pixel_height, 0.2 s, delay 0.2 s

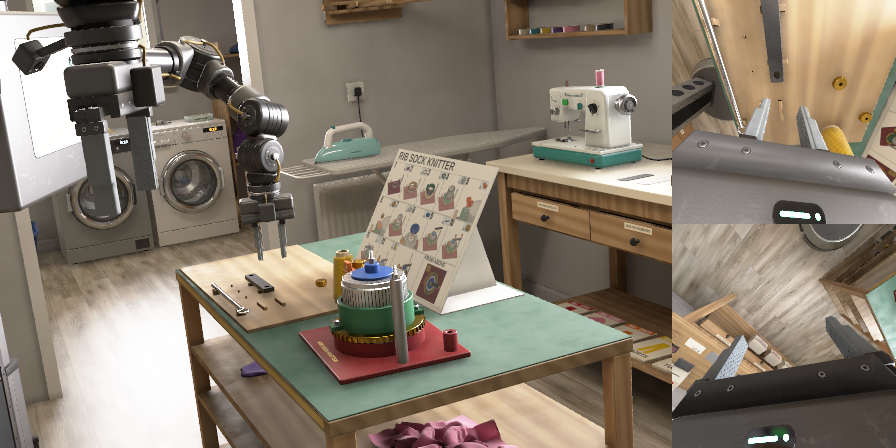R -214 130 821, 0 100 0, 8 0 100, 110. L -183 451 1791, 0 100 -1, 99 0 11, 38. Base. Camera 557, -2 22 98, 99 10 0

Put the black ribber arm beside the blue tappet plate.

R127188427500500500500 L255257081500468500500 B500500500
